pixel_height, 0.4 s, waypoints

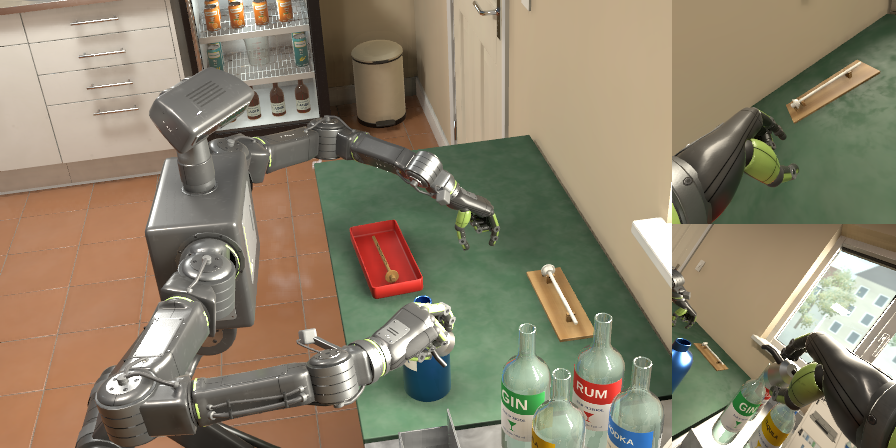R 67 942 1140, 54 71 45, 56 -70 44, 37, tips 15 21 124, 24 72 125, 6 73 125, -10 43 56, -22 41 51. L 215 1177 1750, 5 99 -9, -99 4 -12, 28, tips 15 -17 125, 15 -76 126, 6 -44 74, -10 -40 66, -21 -39 60. Base. Camera 1277, -5 53 85, 100 9 0

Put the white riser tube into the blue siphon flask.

R433338335500500500486t502525493i499487497m499488496r500500500l501499501 L543241087475505481499t500500500m500500500r500500499l500500500 B500500500
